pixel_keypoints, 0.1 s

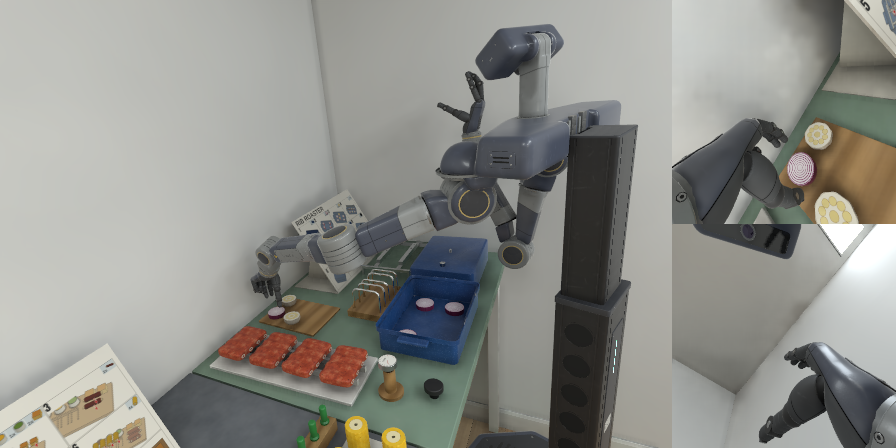R 364 -407 1214, -64 -75 16, 57 -60 -57, 96, tips 15 -12 123, 21 106 124, 4 106 125, -13 107 122, -28 104 102. L -203 242 1295, 14 94 33, 52 21 -83, 71, tips 15 -3 124, 24 -89 125, 6 -90 125, -10 -40 66, -21 -39 60. Base. Camera 694, -13 -94 -33

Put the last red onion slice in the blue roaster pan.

R644342500t500500500i500500500r500500500 L430561501444619497432601504t500500500m500500500r500500500l500500500 B500500500
